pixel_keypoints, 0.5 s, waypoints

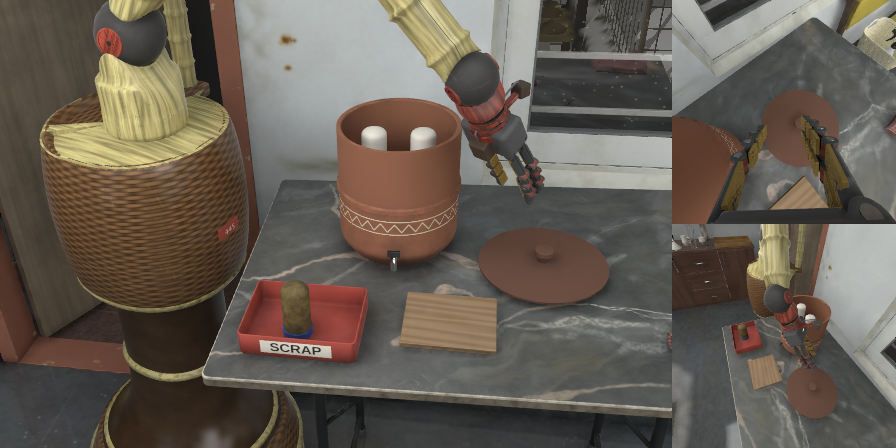R 319 -75 1372, 41 52 75, 68 37 -63, 56. Camera 890, -4 -84 -55

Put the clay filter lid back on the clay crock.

R668466530680497526711526522
